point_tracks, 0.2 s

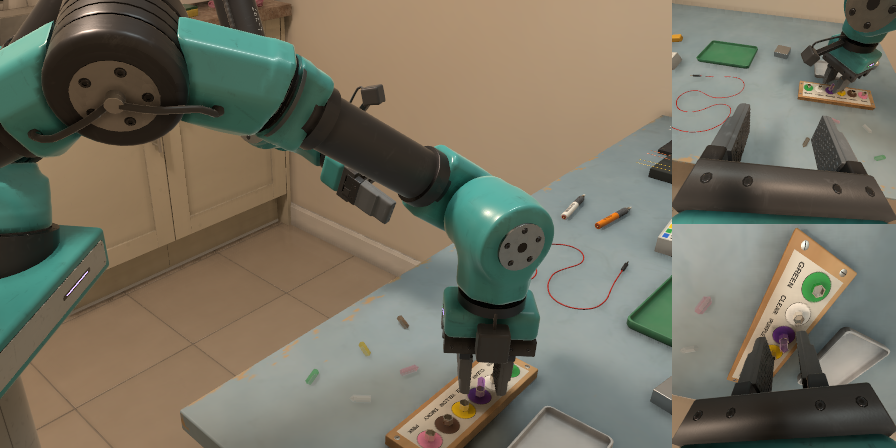R 164 170 762, 1 88 48, 100 3 -8, 29. L 87 -40 908, 75 58 -32, -63 48 -61, 70. Camera 559, 0 -88 -48
0: (491.6, 285.3, 0.705)
1: (459.1, 373.5, 0.764)
2: (503.0, 375.5, 0.760)
10: (333.0, 144.9, 0.947)
11: (380.6, 209.1, 0.881)
12: (419.1, 178.6, 0.936)

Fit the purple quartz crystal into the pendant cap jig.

0: (490.5, 279.4, 0.700)
1: (453.7, 368.5, 0.760)
2: (508.2, 370.6, 0.755)
10: (333.2, 144.7, 0.947)
11: (380.5, 209.0, 0.881)
12: (419.2, 178.6, 0.936)
